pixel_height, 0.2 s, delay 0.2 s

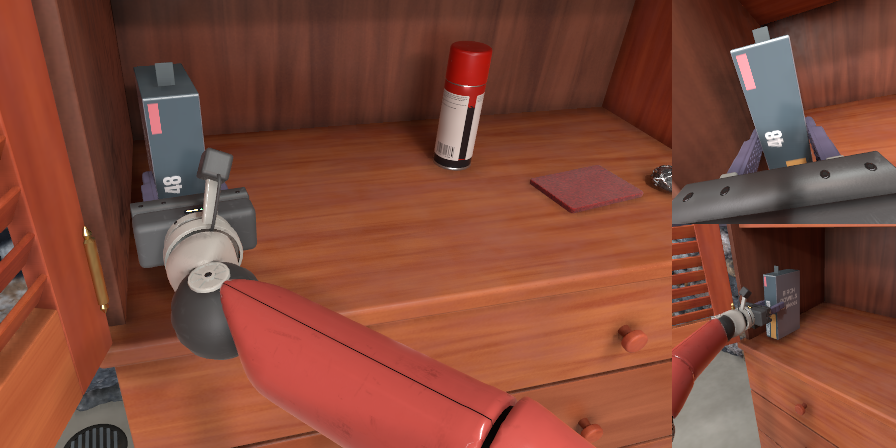R -156 320 554, -35 1 94, 94 0 35, 55. Camera 454, 2 56 83, 100 -4 0

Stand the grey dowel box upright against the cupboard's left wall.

R173183135501505501491
